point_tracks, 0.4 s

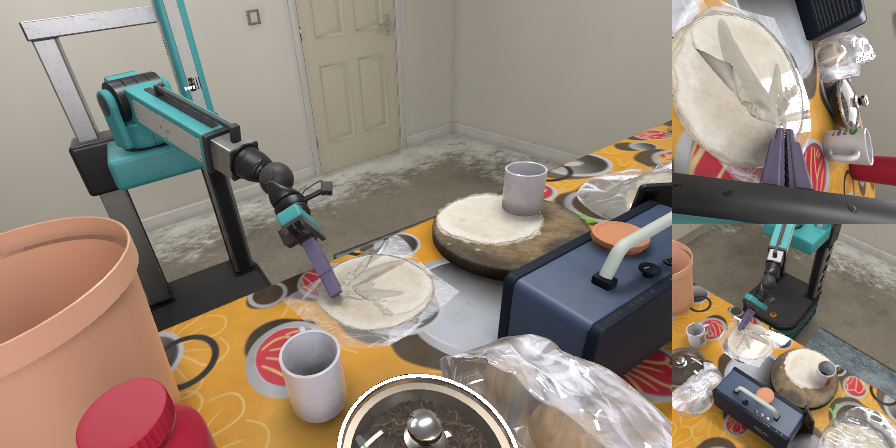R -3 123 742, 46 81 -37, -26 -27 -93, 2. Camera 1246, -12 -86 -50
0: (305.8, 235.8, 0.786)
1: (334.9, 289.0, 0.752)
2: (331.8, 287.7, 0.732)

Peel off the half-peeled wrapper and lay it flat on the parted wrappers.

0: (304.9, 237.1, 0.785)
1: (334.5, 290.1, 0.750)
2: (329.8, 290.0, 0.732)
